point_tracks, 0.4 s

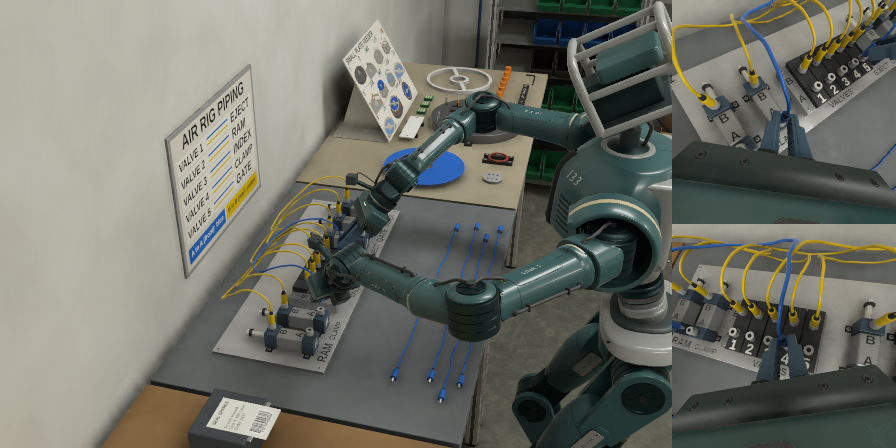R 19 42 1896, -62 71 33, -13 -51 85, 12. L -30 152 1724, -28 37 89, 88 -26 38, 12. Base. Camera 1129, -2 -85 -52
0: (375.8, 203.9, 1.857)
1: (344.0, 244.5, 1.883)
2: (342.1, 237.4, 1.910)
10: (336.4, 276.9, 1.618)
11: (327.3, 292.2, 1.730)
12: (314.1, 296.6, 1.718)
base: (0.000, 0.000, 0.000)

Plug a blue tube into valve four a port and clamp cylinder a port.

0: (375.7, 206.8, 1.861)
1: (343.5, 245.7, 1.892)
2: (342.2, 241.1, 1.909)
10: (337.1, 279.6, 1.621)
11: (325.7, 295.4, 1.731)
12: (317.3, 298.2, 1.723)
